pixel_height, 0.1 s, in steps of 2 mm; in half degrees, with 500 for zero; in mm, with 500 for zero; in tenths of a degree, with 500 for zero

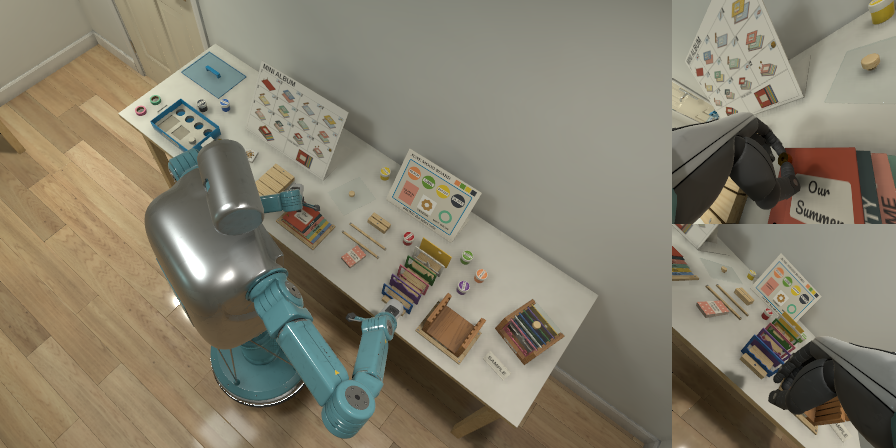R 172 1466 487, 0 100 0, 61 0 79, 11, tips 15 33 125, 22 60 126, 4 60 125. L -123 1609 984, 0 100 0, 3 0 -100, 5, tips 18 -32 106, 18 -60 108, 6 -44 71. Base. Camera 2438, 1 87 49, 100 -1 0

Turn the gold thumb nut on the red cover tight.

R387318486500500500501t500499500i500500500m500500500 L298203414500536500495t500494498i501507498m500500497
